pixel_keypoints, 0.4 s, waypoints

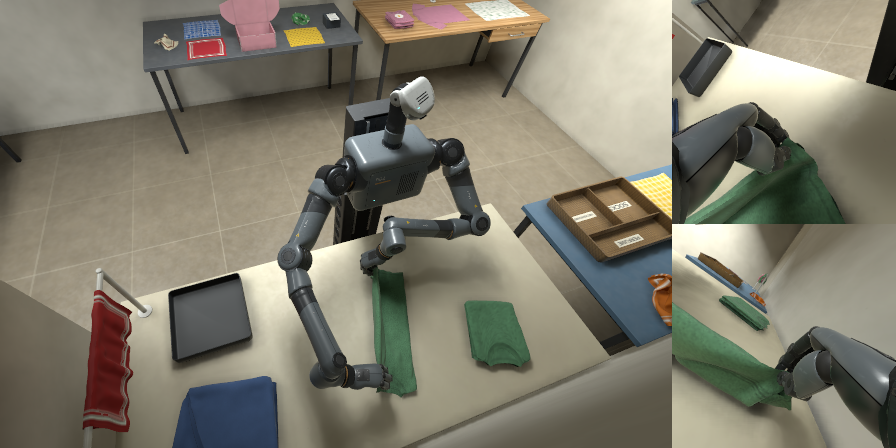R 144 495 1076, 43 53 73, 90 -24 -35, 0, tips 17 46 120, 24 58 124, 6 57 124, -13 52 121. L 152 173 1339, 25 57 78, 97 -12 -22, 0, tips 18 -48 119, 25 -62 125, 6 -60 124, -13 -53 121. Base. Camera 1252, 4 -59 -81

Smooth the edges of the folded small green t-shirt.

R519718531529730529535730529t505526485i498478490m500490495r500500500 L521545517531566514526567515t504474484i498524489m500511495r500499500
